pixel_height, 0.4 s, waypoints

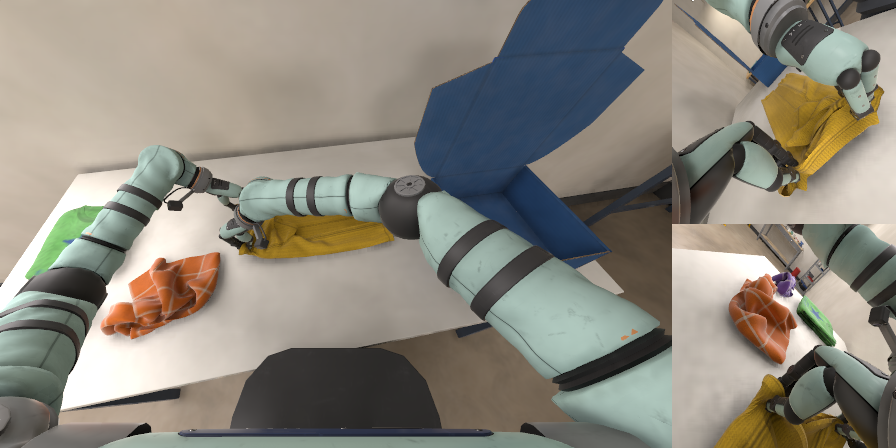R -244 516 291, 0 100 0, -100 0 1, 1, tips 12 23 104, 17 36 103, 4 36 105. L -266 502 402, 7 100 1, -97 7 -21, 0, tips 12 -29 105, 18 -40 105, 3 -40 104. Base. Head 0 48. Camera 564, 0 82 57, 100 0 0

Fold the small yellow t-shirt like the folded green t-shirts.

R250237078499500500499t505536483i497480487m501490493 L248200089500500500500t506463479i495524485m502510494 B500500500
